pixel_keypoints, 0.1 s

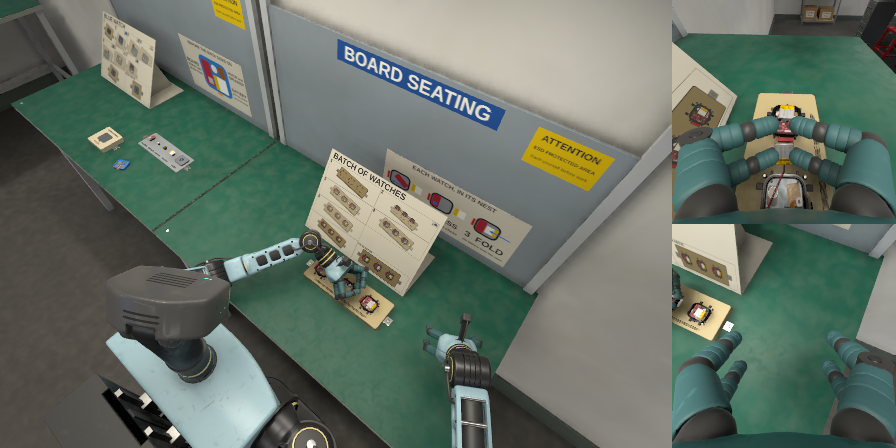R 280 287 915, 14 4 99, 97 21 -14, 87, tips 19 -52 131, 19 52 131, -19 52 131, -19 -52 131. L 78 209 1116, 69 72 6, -62 63 -47, 8, tips 19 12 109, 19 -12 109, -19 -13 109, -19 13 110. Base. Camera 1891, 0 -59 -81

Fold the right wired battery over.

R621694500591664499631679501t500500500i500500500m500500500r500501500 L497559500521609498528596502t500505500i500495500m500496499r500504499 B500500500
